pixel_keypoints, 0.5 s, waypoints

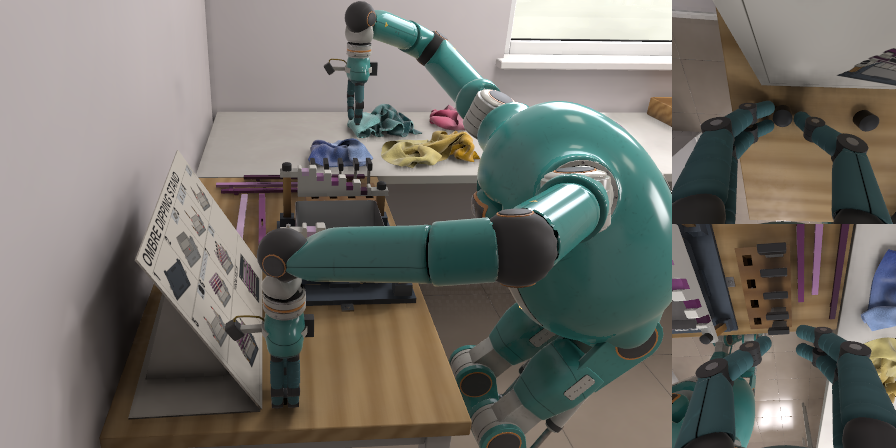R 51 -270 1504, -2 90 44, -8 -44 89, 27, tips 0 -23 145, 12 21 147, -12 21 147. L -77 251 913, -3 90 44, -9 -44 89, 21, tips 0 20 145, 12 -18 147, -12 -19 147. Base. Camera 648, 3 -90 -44

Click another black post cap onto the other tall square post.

R521265500520343498518333502t500501500i500499500m500500500 L448648500448739490449752510t500483495i500514496m500513496 B500500500
